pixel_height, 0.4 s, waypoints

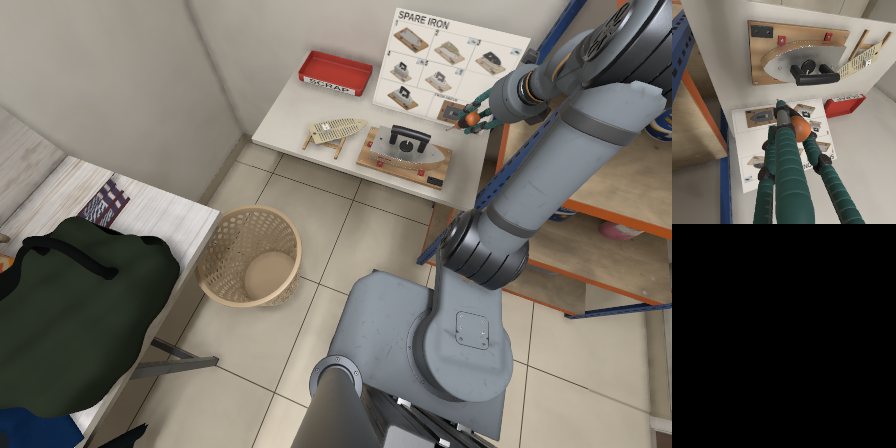R 359 570 551, -13 88 46, -91 8 -40, 38. Base. Camera 809, 0 92 40, 100 0 0

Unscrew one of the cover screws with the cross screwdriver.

R462108264462538516486 B500500499
